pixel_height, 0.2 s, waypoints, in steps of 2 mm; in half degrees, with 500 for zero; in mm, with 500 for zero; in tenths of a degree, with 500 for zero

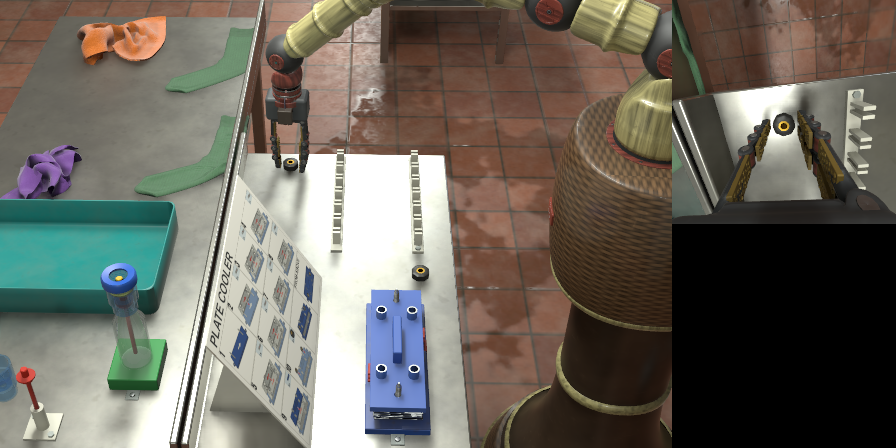R -119 1282 1732, 0 100 0, 99 0 -10, 44. Base. Camera 2160, -1 65 76, 100 1 0

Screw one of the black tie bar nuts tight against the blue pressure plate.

R289158439499500500478 B500500500
